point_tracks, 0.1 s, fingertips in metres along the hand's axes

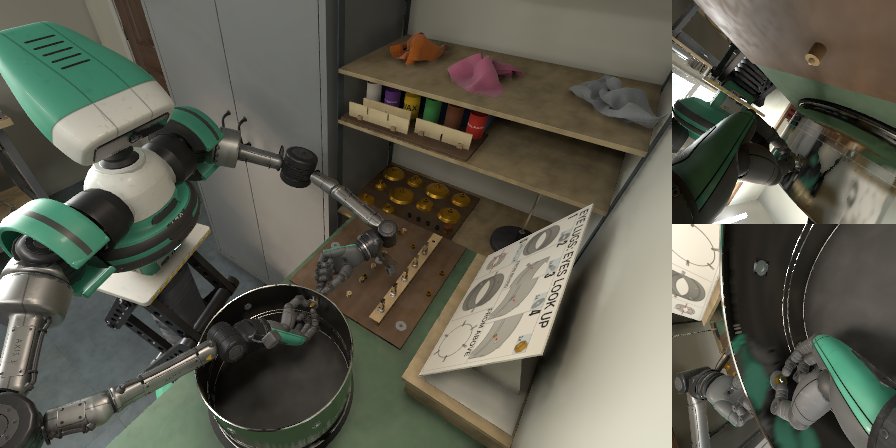R -56 189 860, 46 -59 66, 51 78 35, 4, tips 17 31 107, 18 57 108, 7 43 74, -10 40 66, -22 39 59. L -34 161 885, -47 60 -65, 78 -6 -63, 0, tips 16 -39 124, 17 -54 125, 7 -45 62, -10 -43 56, -22 -42 51. Base. Camera 833, 0 -73 -68
0: (282.7, 345.7, 0.781)
1: (308.3, 300.3, 0.856)
2: (313.8, 307.6, 0.864)
3 thumb: (0.017, 0.031, 0.107)
4 index: (0.018, 0.057, 0.108)
5 middle: (0.007, 0.043, 0.074)
6 ring: (-0.010, 0.040, 0.066)
7 little: (-0.022, 0.039, 0.059)
10: (343.6, 257.2, 0.962)
11: (324.0, 290.2, 0.878)
12: (317.7, 289.8, 0.891)
13 thumb: (0.016, -0.039, 0.124)
14 index: (0.017, -0.054, 0.125)
15 middle: (0.007, -0.045, 0.062)
16 ring: (-0.010, -0.043, 0.056)
17 little: (-0.022, -0.042, 0.051)
base: (0.000, 0.000, 0.000)

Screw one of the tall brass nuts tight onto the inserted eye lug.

0: (282.8, 345.5, 0.781)
1: (309.2, 300.7, 0.855)
2: (313.1, 306.7, 0.864)
3 thumb: (0.018, 0.037, 0.104)
4 index: (0.019, 0.053, 0.105)
5 middle: (0.007, 0.043, 0.072)
6 ring: (-0.010, 0.040, 0.063)
7 little: (-0.021, 0.039, 0.057)
10: (343.6, 257.1, 0.962)
11: (323.7, 289.7, 0.878)
12: (318.1, 290.3, 0.891)
13 thumb: (0.019, -0.052, 0.119)
14 index: (0.018, -0.042, 0.121)
15 middle: (0.007, -0.044, 0.063)
16 ring: (-0.011, -0.043, 0.056)
17 little: (-0.021, -0.042, 0.051)
